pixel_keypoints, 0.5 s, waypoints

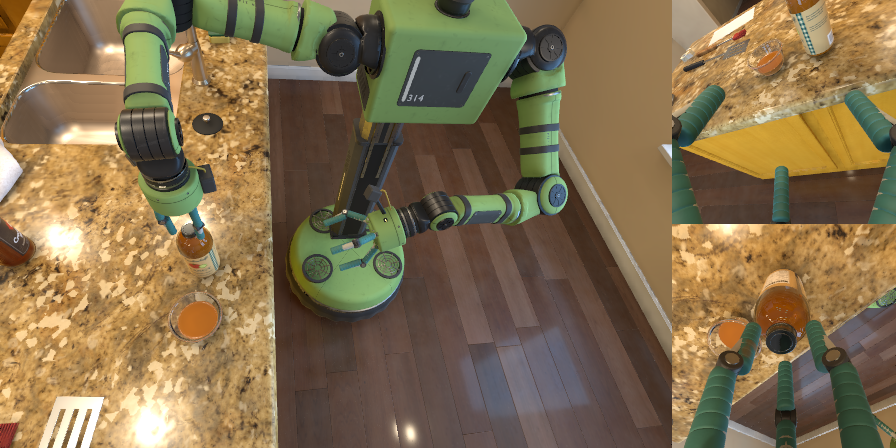R -270 1 657, -14 51 85, 12 -84 53, 45. L -9 49 732, -94 33 2, -28 -84 45, 102. Camera 1704, 13 -50 -85

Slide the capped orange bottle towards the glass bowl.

R318375339333478362346431369 L550505500487495502504577498
